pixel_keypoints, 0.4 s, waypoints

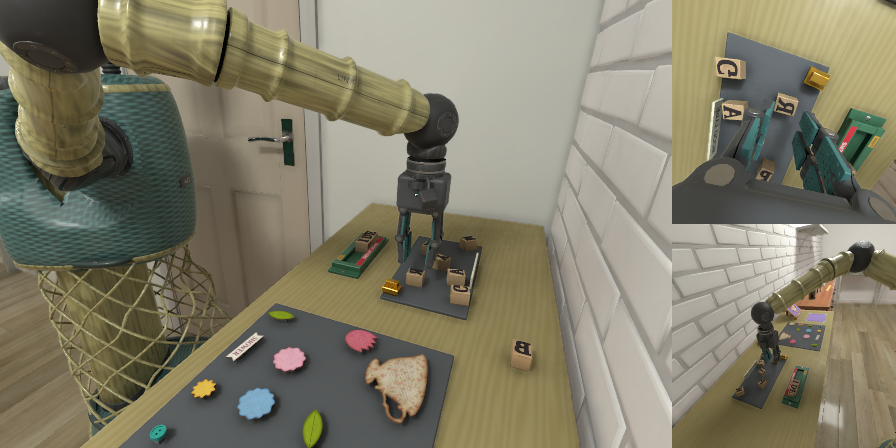R 152 51 643, 1 93 38, -90 -15 40, 36. Base. Camera 355, -1 -93 -38

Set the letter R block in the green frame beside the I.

R586465514596559513566551512 B500500500
